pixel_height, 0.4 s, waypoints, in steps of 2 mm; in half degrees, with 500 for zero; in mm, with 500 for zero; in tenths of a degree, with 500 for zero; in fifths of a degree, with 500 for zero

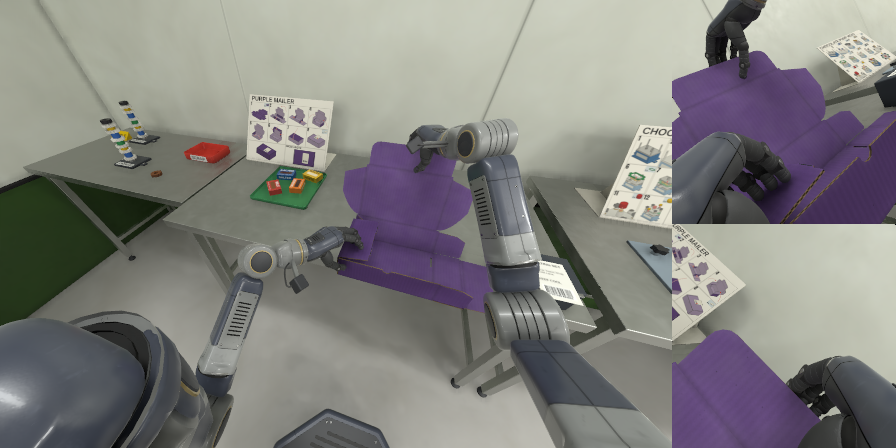R 214 283 564, -5 88 46, -9 -47 88, 51, tips 16 18 124, 21 85 125, 4 84 125, -12 83 121, -27 81 111. L 36 460 374, 58 79 19, -61 57 -55, 55, tips 16 -14 124, 21 -83 126, 4 -85 125, -13 -81 122, -28 -80 109. Base. Head 17 43. Camera 1336, 0 68 73, 100 0 0

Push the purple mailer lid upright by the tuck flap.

R415165536505488501504t499493500i500498500m500498501r499500500l499504498 L348256436499500501498t499499500i500500500m500504500r500502500l500500500 B500500500
